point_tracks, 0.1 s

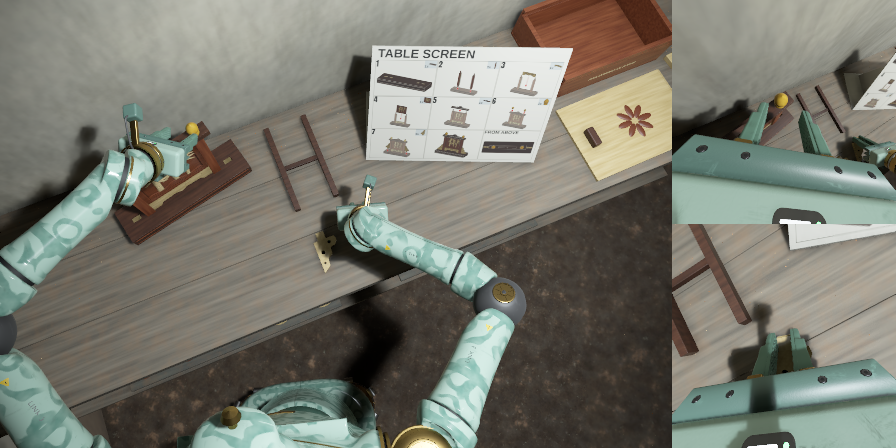R 54 -41 1243, -4 -25 97, 100 -9 2, 19. L -301 -167 990, 19 -46 87, 97 24 -8, 44. Base. Camera 1212, 0 -26 -96
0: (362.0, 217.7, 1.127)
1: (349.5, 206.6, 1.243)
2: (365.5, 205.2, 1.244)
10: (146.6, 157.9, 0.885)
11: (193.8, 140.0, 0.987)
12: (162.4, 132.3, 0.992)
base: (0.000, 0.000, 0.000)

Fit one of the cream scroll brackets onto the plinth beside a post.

0: (362.5, 215.0, 1.104)
1: (353.7, 203.6, 1.220)
2: (362.1, 202.8, 1.221)
10: (152.5, 163.4, 0.888)
11: (200.5, 148.1, 0.991)
12: (171.5, 141.4, 0.999)
